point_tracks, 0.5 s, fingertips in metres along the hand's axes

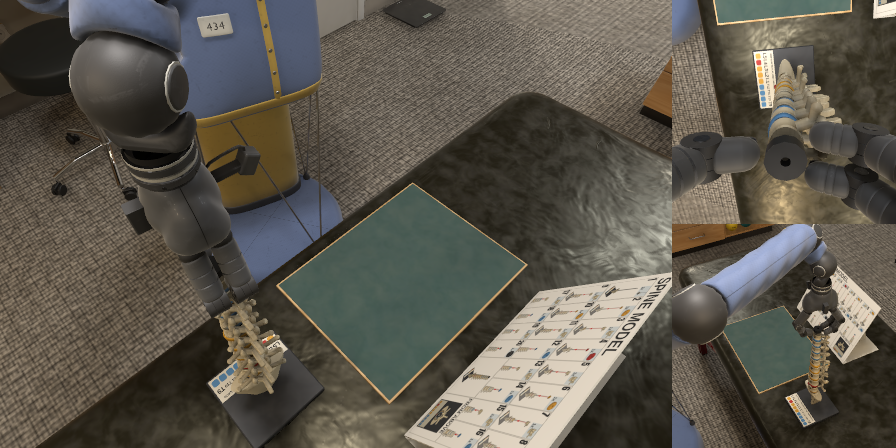R -144 58 544, 2 61 79, 55 66 -51, 31, tips 0 -28 158, 15 26 160, -15 26 160. Base. Camera 1551, -3 -61 -79
0: (184.6, 207.8, 0.448)
1: (203.9, 257.1, 0.557)
2: (222.1, 288.0, 0.531)
3 thumb: (0.000, -0.028, 0.158)
4 index: (0.015, 0.026, 0.160)
5 middle: (-0.015, 0.026, 0.160)
base: (0.000, 0.000, 0.000)

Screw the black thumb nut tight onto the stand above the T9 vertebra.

0: (184.8, 207.5, 0.448)
1: (191.1, 272.3, 0.544)
2: (234.8, 272.5, 0.543)
3 thumb: (0.000, -0.028, 0.159)
